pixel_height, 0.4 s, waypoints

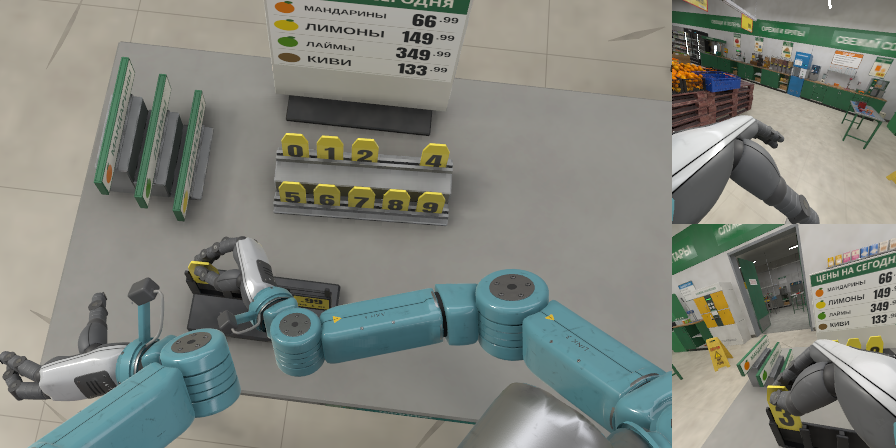R -192 1238 404, -80 58 18, 20 -2 98, 0, tips 15 38 124, 20 52 126, 5 53 125. L -316 982 241, -48 61 63, 79 0 61, 96, tips 15 12 123, 21 -106 124, 4 -106 125. Base. Camera 1440, 0 94 35, 100 0 0

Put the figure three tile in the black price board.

R205266191500501501500t501510497i500492497m500498499 B500500500
